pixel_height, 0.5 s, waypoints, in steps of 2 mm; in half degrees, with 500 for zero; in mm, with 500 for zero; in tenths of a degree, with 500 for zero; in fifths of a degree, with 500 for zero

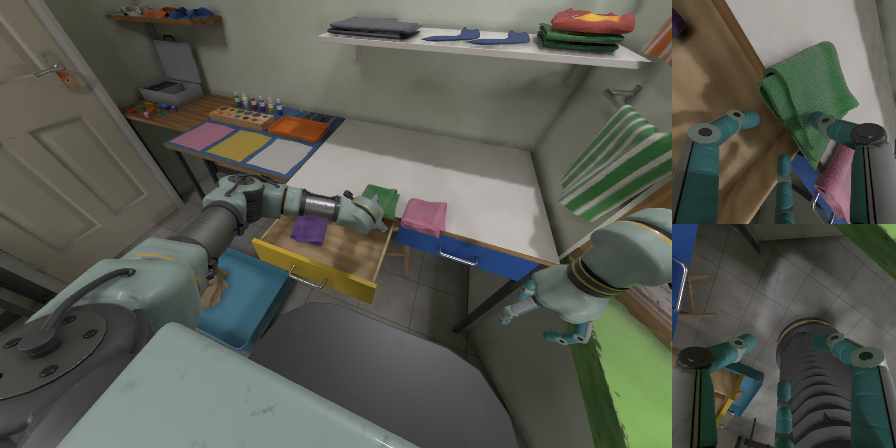R 383 461 163, 0 100 0, -38 0 -93, 72, tips 0 -44 146, 38 22 147, -38 22 147. L 126 564 544, 27 69 67, 27 -72 64, 64, tips 0 40 146, 35 -19 146, -35 -19 146. Base. Head 22 48. Camera 1321, 0 75 67, 100 0 0

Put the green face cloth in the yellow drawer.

R525315430500500500501t500500500i501500500m500500500 L373210377500500500500t500500500i500500500m500500500 B500500500 E499500
